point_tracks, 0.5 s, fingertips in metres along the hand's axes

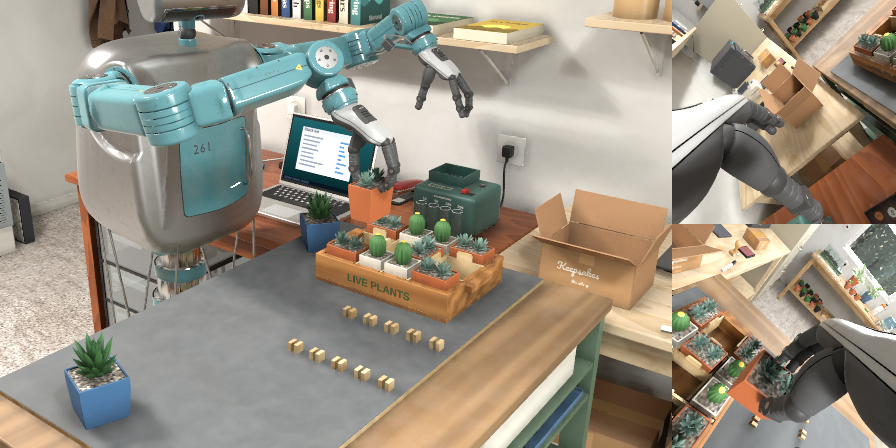R 64 -78 1424, -1 93 37, 80 23 -55, 45, tips 15 16 124, 21 76 126, 4 77 125. L 241 -265 1834, 0 93 37, -80 -23 56, 96, tips 15 12 123, 21 -106 124, 4 -106 125. Base. Camera 695, 1 -93 -37
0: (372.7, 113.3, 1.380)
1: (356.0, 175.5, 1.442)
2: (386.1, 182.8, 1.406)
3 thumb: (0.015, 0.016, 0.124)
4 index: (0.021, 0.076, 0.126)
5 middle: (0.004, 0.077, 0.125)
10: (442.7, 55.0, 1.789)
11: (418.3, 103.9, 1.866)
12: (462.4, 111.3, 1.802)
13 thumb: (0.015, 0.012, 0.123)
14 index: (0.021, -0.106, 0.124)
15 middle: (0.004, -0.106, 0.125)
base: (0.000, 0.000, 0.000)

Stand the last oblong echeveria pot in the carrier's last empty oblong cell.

0: (401.4, 120.1, 1.466)
1: (388.1, 179.1, 1.525)
2: (410.5, 184.6, 1.497)
3 thumb: (0.015, 0.030, 0.122)
4 index: (0.021, 0.067, 0.124)
5 middle: (0.004, 0.072, 0.125)
10: (442.6, 54.8, 1.789)
11: (418.2, 103.8, 1.866)
12: (462.3, 111.0, 1.802)
